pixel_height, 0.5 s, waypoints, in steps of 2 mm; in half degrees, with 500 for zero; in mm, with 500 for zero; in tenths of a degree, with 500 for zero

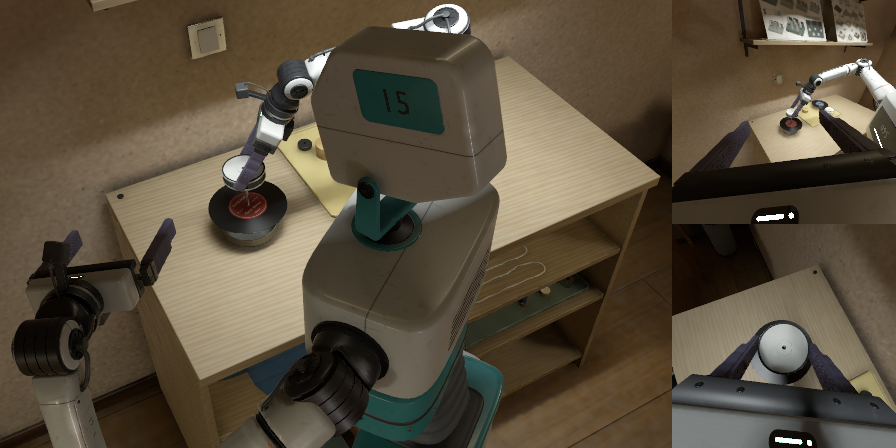R -201 1113 1272, -46 89 2, 5 0 100, 91. L -304 798 772, 7 30 95, 98 -18 -1, 128. Base. Camera 2114, 0 71 70, 100 1 0

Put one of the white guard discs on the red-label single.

R245179484500500500489 L120235658 B500500500
